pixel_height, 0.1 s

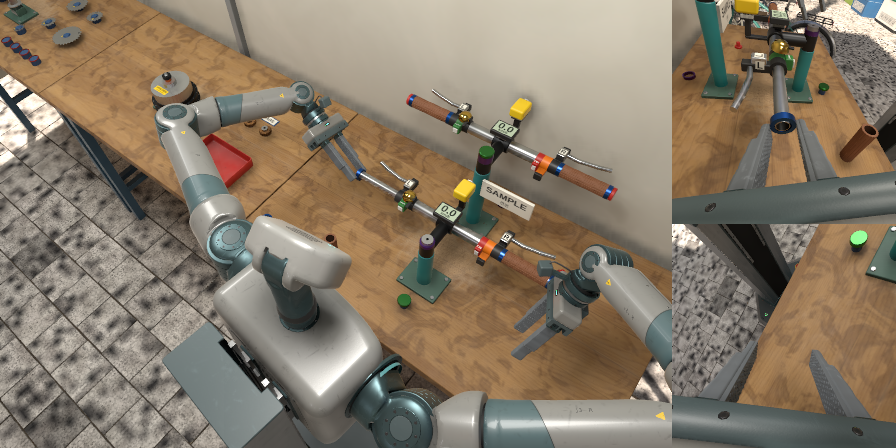R 298 1108 444, -47 86 -19, 31 36 88, 71. L -46 1111 944, 56 53 -64, -61 -26 -75, 34. Base. Camera 1279, -8 82 57, 100 9 0

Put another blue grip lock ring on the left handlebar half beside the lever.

R519339171500500500500 L365178168500500500466 B500500500
